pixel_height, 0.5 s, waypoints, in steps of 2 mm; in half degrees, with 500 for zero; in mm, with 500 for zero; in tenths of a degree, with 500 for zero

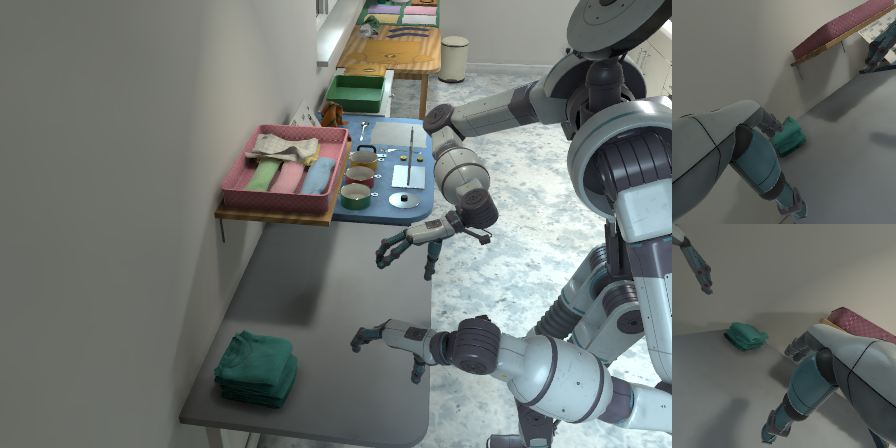R 176 958 1214, -40 91 -11, -91 -41 -9, 119, tips 21 -14 152, 30 129 154, 5 130 155. L 105 951 883, -28 93 24, 84 36 -41, 119, tips 21 14 152, 30 -129 154, 5 -130 155. Base. Camera 1892, -1 56 83, 100 1 0

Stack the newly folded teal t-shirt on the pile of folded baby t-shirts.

done
